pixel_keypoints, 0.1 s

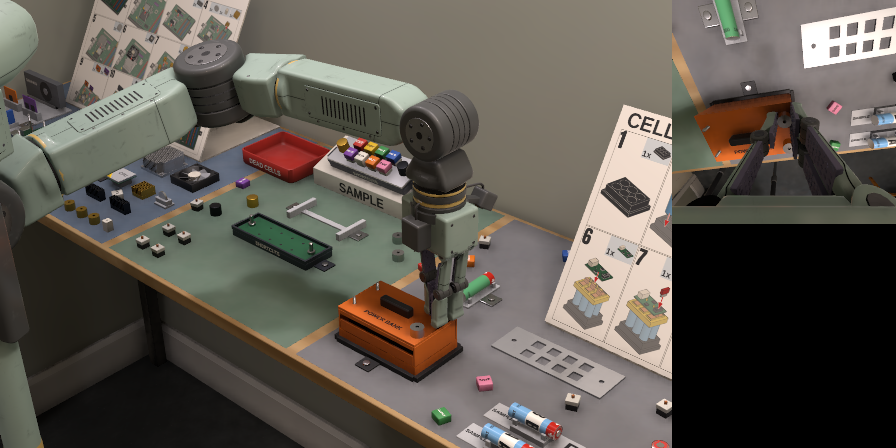R 130 101 1402, 5 87 49, 59 37 -72, 15. Base. Camera 856, -5 -87 -49

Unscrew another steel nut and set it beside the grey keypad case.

R602494500592615495612622505
